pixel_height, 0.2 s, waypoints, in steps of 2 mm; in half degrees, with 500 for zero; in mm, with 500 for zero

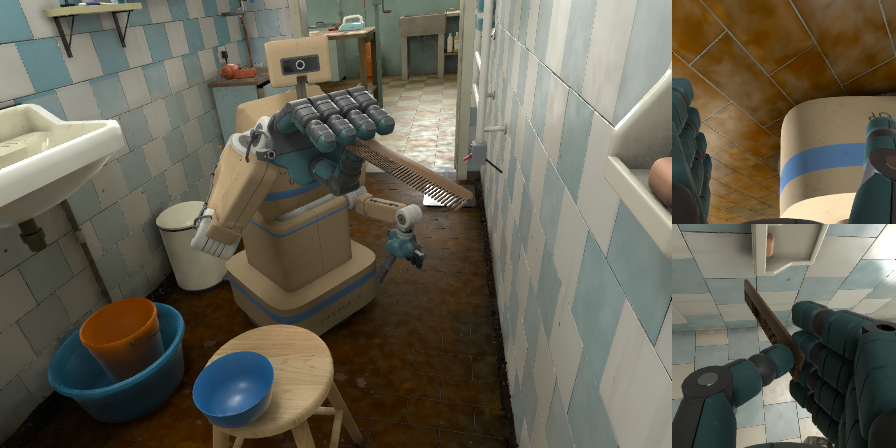R 6 166 505, 51 -18 -84, -9 -98 15, 0, tips 0 -4 174, 43 18 184, 14 18 184, -14 18 184, -43 18 184. L 147 964 1381, -17 96 20, -76 0 -65, 156, tips 0 97 180, 43 -93 183, 14 -93 183, -14 -93 183, -43 -93 183. Camera 1142, -5 47 88, 100 10 0

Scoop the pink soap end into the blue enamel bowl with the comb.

R361145490497498498501t500516490i500490496m500490496r500490496l500490496 L395267089
